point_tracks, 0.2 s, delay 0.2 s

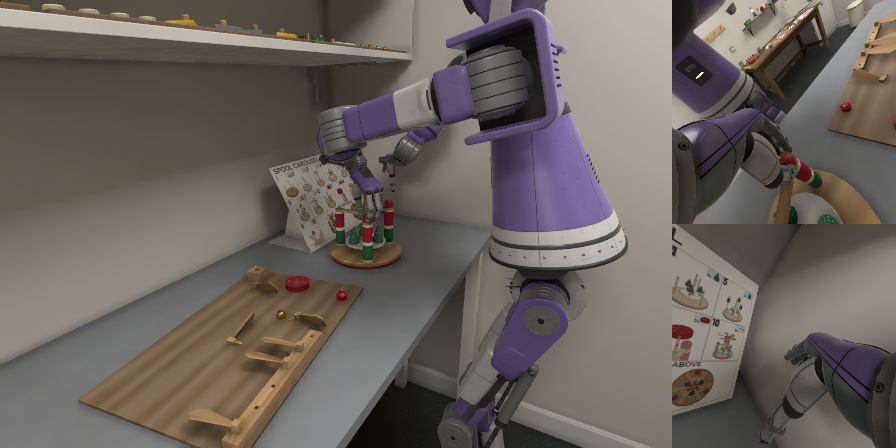R 197 -168 1455, -1 72 69, -13 -69 71, 96, tips 15 -12 123, 21 106 124, 4 106 125, -13 107 122. L 86 -22 1099, 6 94 34, -54 -25 80, 18, tips 19 -31 124, 24 -64 125, 5 -64 125, -10 -43 55. Base. Camera 501, -4 -94 -33
0: (391.7, 150.4, 1.372)
1: (391.7, 187.5, 1.414)
2: (384.6, 168.6, 1.496)
3: (0.015, -0.012, 0.123)
4: (0.021, 0.106, 0.124)
5: (0.004, 0.106, 0.125)
6: (-0.013, 0.107, 0.122)
10: (363.9, 173.4, 1.059)
11: (361.5, 213.8, 1.114)
12: (369.7, 216.9, 1.084)
13: (0.019, -0.031, 0.124)
14: (0.024, -0.064, 0.125)
15: (0.005, -0.064, 0.125)
16: (-0.010, -0.043, 0.055)
base: (0.000, 0.000, 0.000)

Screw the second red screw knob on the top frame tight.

0: (391.7, 150.4, 1.372)
1: (391.8, 187.5, 1.413)
2: (384.6, 168.6, 1.496)
10: (364.0, 173.4, 1.058)
11: (360.8, 213.4, 1.117)
12: (370.8, 217.3, 1.080)
13: (0.019, -0.026, 0.124)
14: (0.024, -0.069, 0.125)
15: (0.005, -0.069, 0.125)
